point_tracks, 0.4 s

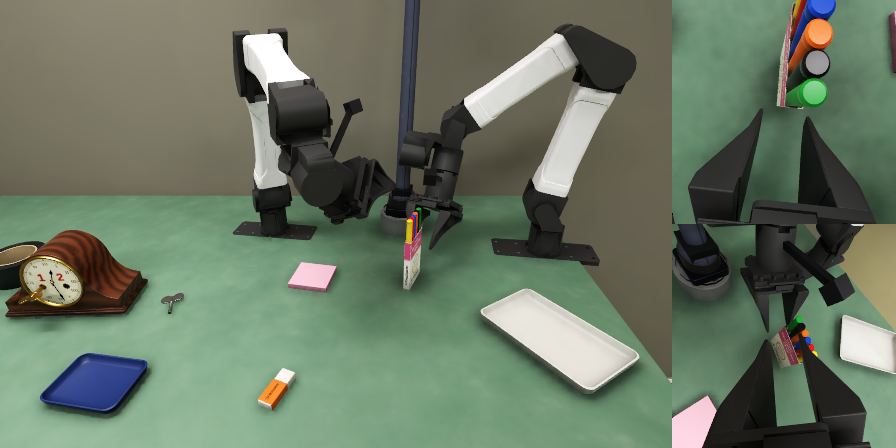R 83 -67 713, 73 38 56, 65 -16 -74, 28. L 165 33 791, -22 97 3, -84 -21 50, 40. Camera 464, -5 -89 -46
0: (331.9, 151.5, 0.645)
1: (372.4, 187.7, 0.731)
2: (392.8, 181.4, 0.695)
10: (434.0, 179.7, 0.787)
11: (405.6, 236.7, 0.806)
12: (434.7, 243.7, 0.776)

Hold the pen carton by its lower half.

0: (331.8, 151.5, 0.645)
1: (372.4, 187.7, 0.731)
2: (392.8, 181.4, 0.695)
10: (425.6, 194.8, 0.788)
11: (399.1, 252.4, 0.803)
12: (429.0, 259.0, 0.777)
